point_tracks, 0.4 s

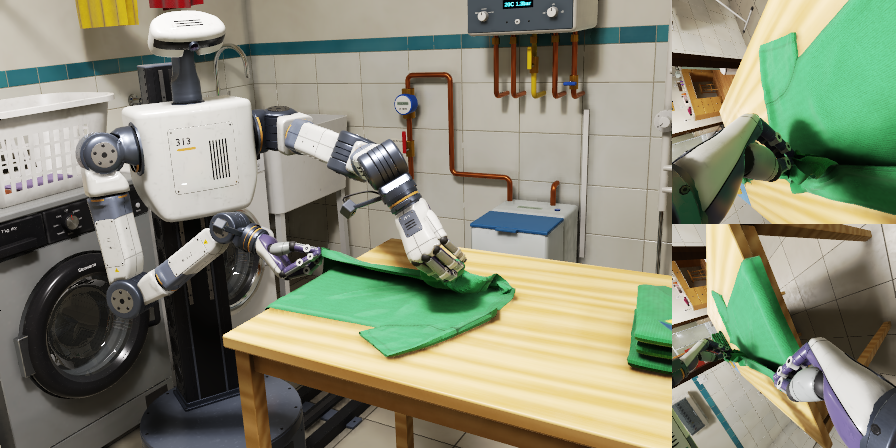R -42 60 1477, 92 -23 -30, 17 96 -22, 0, tips 17 45 124, 22 51 126, 6 50 127, -13 47 122, -28 49 110. L 195 86 1262, 65 60 47, 2 -63 77, 0, tips 13 -40 124, 22 -51 126, 4 -51 125, -13 -47 122, -28 -49 110. Base. Camera 1314, -7 -96 -28
0: (263.5, 264.5, 1.513)
1: (314.2, 247.3, 1.479)
2: (315.8, 256.6, 1.475)
3: (0.017, 0.045, 0.124)
4: (0.022, 0.051, 0.126)
5: (0.006, 0.050, 0.127)
6: (-0.013, 0.047, 0.122)
7: (-0.028, 0.049, 0.110)
10: (403.8, 231.5, 1.205)
11: (444.2, 267.6, 1.269)
12: (445.3, 275.3, 1.254)
13: (0.013, -0.040, 0.124)
14: (0.022, -0.051, 0.126)
15: (0.004, -0.051, 0.125)
16: (-0.013, -0.047, 0.122)
17: (-0.028, -0.049, 0.110)
base: (0.000, 0.000, 0.000)

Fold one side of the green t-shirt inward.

0: (264.7, 270.2, 1.521)
1: (313.6, 253.1, 1.479)
2: (316.0, 262.4, 1.479)
3: (0.020, 0.079, 0.104)
4: (0.019, 0.030, 0.116)
5: (0.005, 0.037, 0.119)
10: (400.2, 248.3, 1.207)
11: (442.8, 280.2, 1.271)
12: (444.0, 288.3, 1.256)
13: (0.020, -0.076, 0.105)
14: (0.018, -0.028, 0.114)
15: (0.005, -0.041, 0.120)
16: (-0.013, -0.048, 0.122)
17: (-0.027, -0.049, 0.110)
